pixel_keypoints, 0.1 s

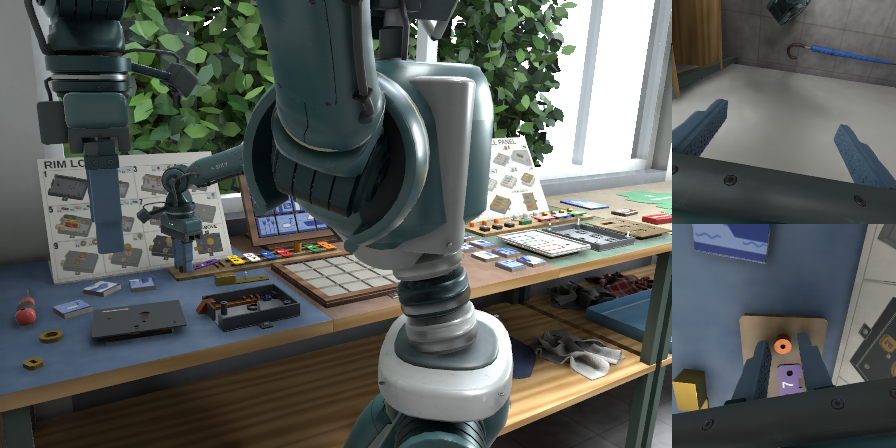R -365 98 1316, -2 97 25, -72 -18 67, 28. L -219 -1 523, -1 97 25, 43 23 -87, 110. Base. Camera 452, 2 -97 -25

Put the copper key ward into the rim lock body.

R345487500353563500342556500 L257304500
